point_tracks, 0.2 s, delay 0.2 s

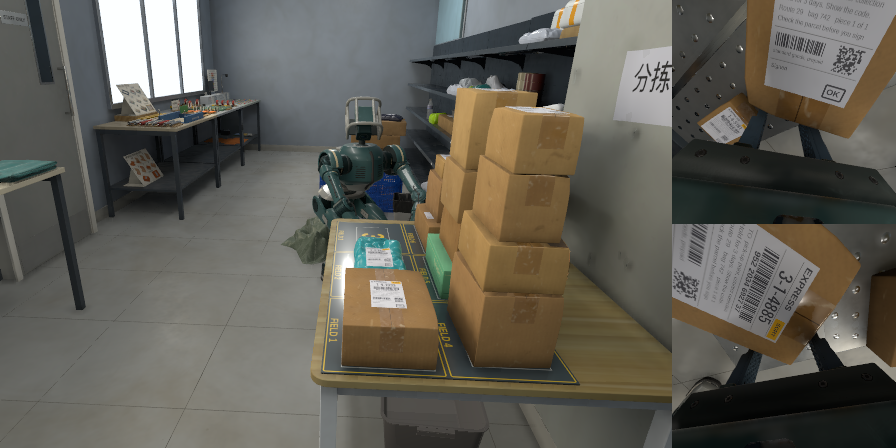R 220 340 2305, -8 94 33, -10 33 -94, 63. L 397 318 2382, 14 96 24, -65 -9 75, 44. Base. Camera 1307, 3 -94 -34
0: (379.3, 266.9, 2.265)
1: (376.9, 283.9, 2.344)
2: (376.7, 291.2, 2.266)
10: (405.6, 260.6, 2.352)
11: (403.4, 280.1, 2.406)
12: (412.5, 282.4, 2.357)
base: (0.000, 0.000, 0.000)

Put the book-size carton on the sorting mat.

0: (381.8, 252.9, 2.239)
1: (379.2, 270.6, 2.317)
2: (379.8, 277.3, 2.244)
10: (404.9, 247.7, 2.315)
11: (402.1, 268.0, 2.367)
12: (411.5, 270.1, 2.319)
